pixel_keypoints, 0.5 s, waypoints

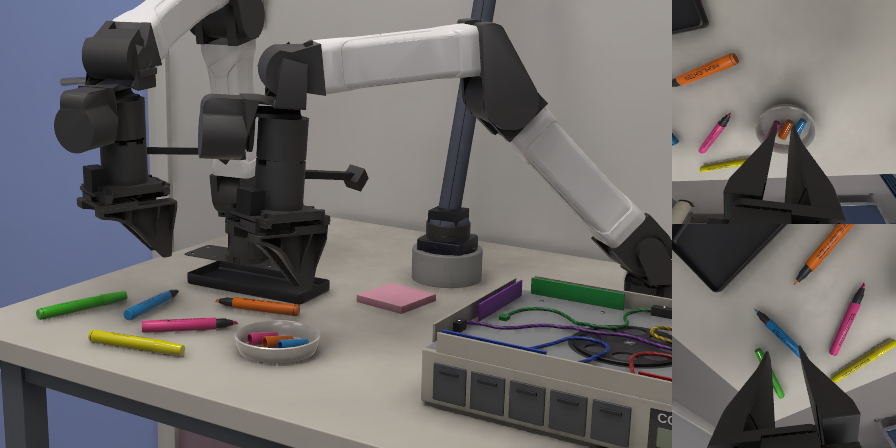R -226 27 1424, 0 96 27, 55 22 -80, 34. L -39 64 1312, -8 98 21, 63 21 -75, 17. Camera 452, 1 -97 -24

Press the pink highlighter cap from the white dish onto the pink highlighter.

R316428467319559470320578464 L445479493442634490429621494
